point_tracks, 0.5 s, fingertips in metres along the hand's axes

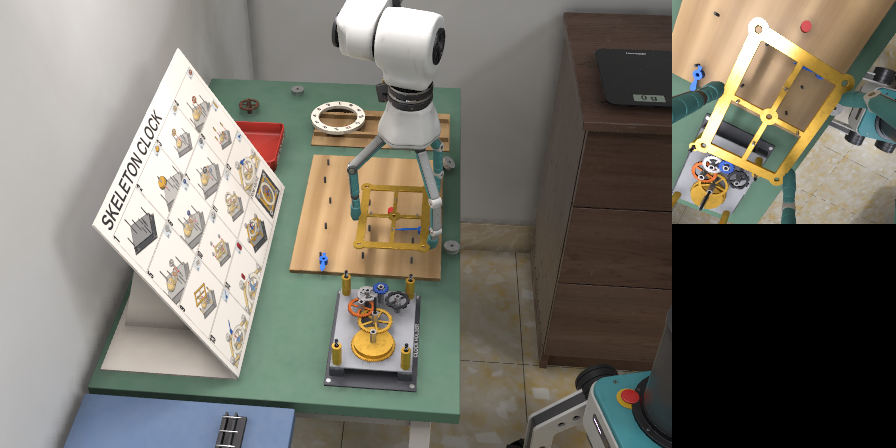R 104 -12 1335, 2 76 65, 99 5 -10, 124, tips 0 -73 200, 53 39 199, -53 38 199. Base. Camera 946, -2 -76 -65
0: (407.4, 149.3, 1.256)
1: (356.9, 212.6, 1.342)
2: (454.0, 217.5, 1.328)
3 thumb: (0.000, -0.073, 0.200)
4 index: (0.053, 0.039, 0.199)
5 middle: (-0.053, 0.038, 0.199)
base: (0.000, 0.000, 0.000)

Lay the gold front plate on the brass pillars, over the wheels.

0: (394.2, 204.3, 1.140)
1: (344.7, 270.3, 1.224)
2: (440.1, 276.1, 1.212)
3 thumb: (0.000, -0.058, 0.202)
4 index: (0.053, 0.030, 0.200)
5 middle: (-0.053, 0.030, 0.199)
